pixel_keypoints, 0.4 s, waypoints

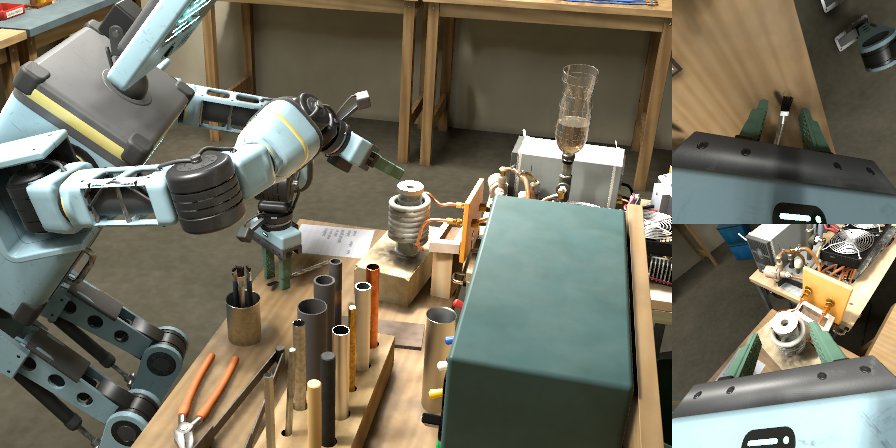R 92 -109 1550, 72 33 61, 49 39 -78, 68. L -118 108 1669, -1 89 45, -62 -36 70, 44. Base. Camera 865, 1 -89 -45

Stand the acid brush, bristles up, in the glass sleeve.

R502374500 L439503502 B500500500
